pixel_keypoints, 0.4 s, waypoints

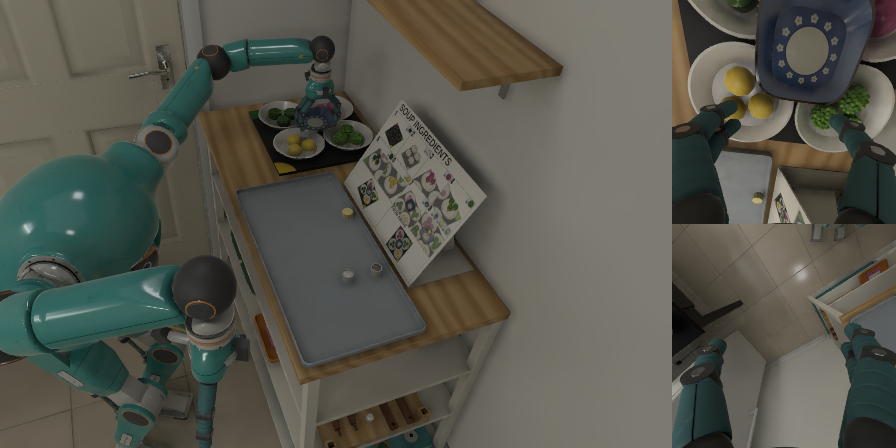R -164 239 786, -6 72 70, 15 -68 72, 126, tips 0 -75 146, 12 74 147, -12 74 147. L -54 -316 1674, -7 71 70, 89 -28 37, 101, tips 0 61 146, 12 -58 146, -12 -58 146. Base. Camera 1039, 7 -72 -69

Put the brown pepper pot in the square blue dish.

R378677500 L487321454498367456473381457t500489500i500519500m500519500 B500500500
